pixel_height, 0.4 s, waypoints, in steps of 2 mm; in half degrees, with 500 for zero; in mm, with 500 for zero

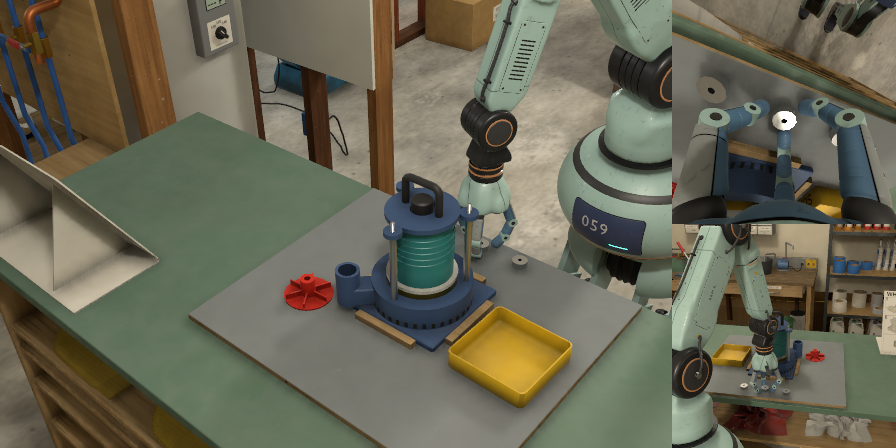R 214 914 1187, 0 100 0, 63 0 -77, 39, tips 0 -27 146, 23 13 146, -24 14 146. Camera 1802, -4 58 81, 100 6 0

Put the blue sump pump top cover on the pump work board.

R481214476500506500496t500503499i496498499m504498499
